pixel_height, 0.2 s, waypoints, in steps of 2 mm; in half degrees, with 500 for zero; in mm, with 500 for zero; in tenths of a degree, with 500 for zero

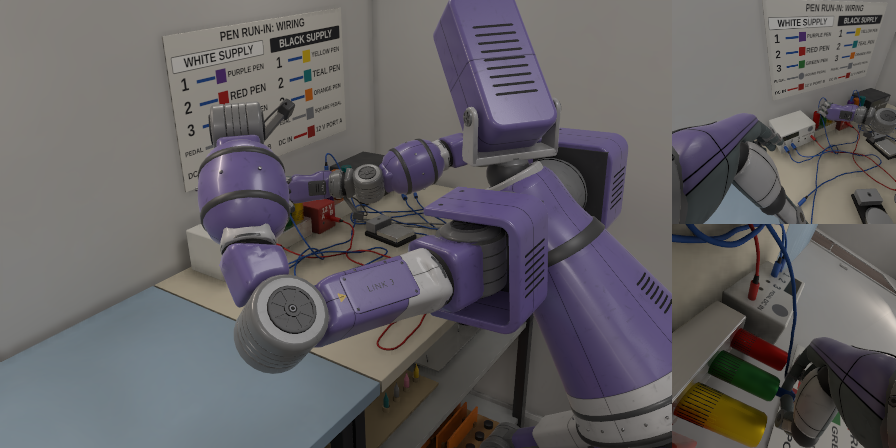R -157 518 1430, -68 9 73, -74 -8 -67, 0, tips 15 37 105, 19 56 108, 7 45 63, -10 43 56. L -134 379 1001, 37 87 34, 67 0 -74, 96, tips 15 12 123, 21 -106 124, 4 -106 125, -13 -107 122. Base. Camera 1456, -2 40 92, 100 5 0

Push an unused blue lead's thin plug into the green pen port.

R280189466500500499500t505518489i504482487m500498500r500499501 L266196538499500500500 B500500500
